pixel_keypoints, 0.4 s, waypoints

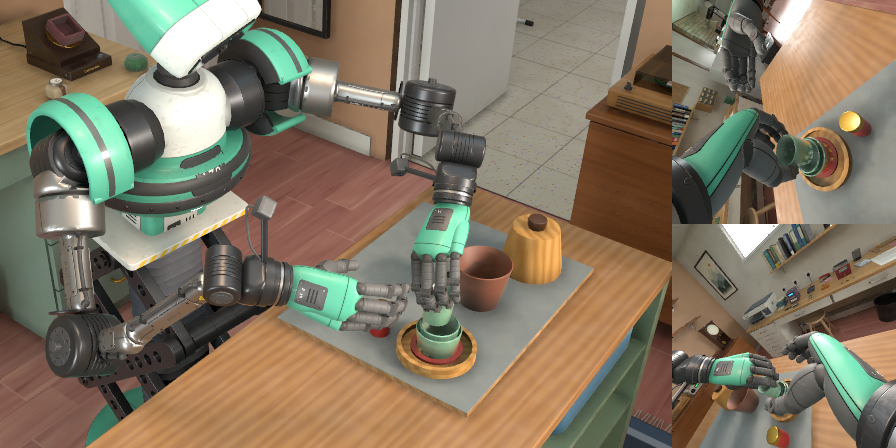R 56 77 1311, 63 -8 77, 73 39 -56, 75, tips 15 2 124, 21 92 126, 4 92 126, -12 92 122, -28 94 107. L 155 106 1426, 18 90 39, 52 -42 74, 44, tips 15 -17 124, 21 -76 125, 4 -76 126, -12 -69 122, -28 -71 109. Base. Camera 1877, 3 -83 -55

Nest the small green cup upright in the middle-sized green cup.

R484598500509555505571607496t500488500i500510500m500512500r500511500l500509496 L592522512610615507595638515t501485498i500510498m500505499r500500500l500500500 B500500500
